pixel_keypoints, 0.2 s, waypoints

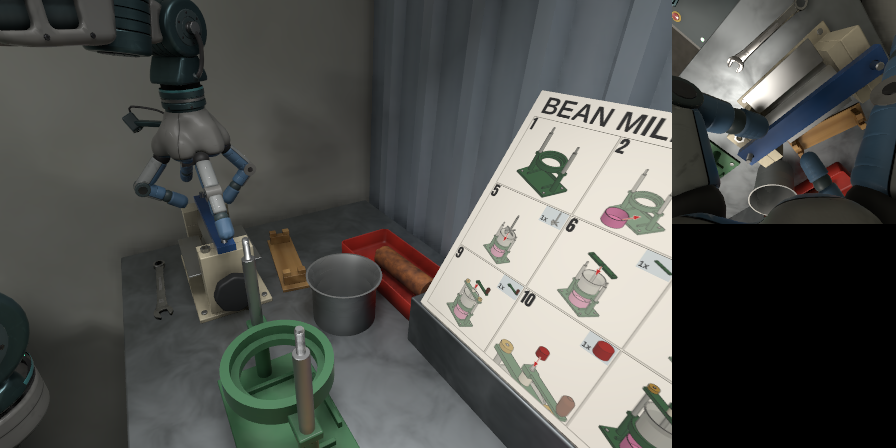R -212 -26 634, 2 88 48, 86 -26 44, 51, tips 0 -32 129, 124 0 138, 0 38 141, -124 0 138. Base. Camera 431, -2 -88 -48

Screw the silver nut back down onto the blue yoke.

R355368491350487489388469495t500501499i500500500m500494491r501500501 B500500500
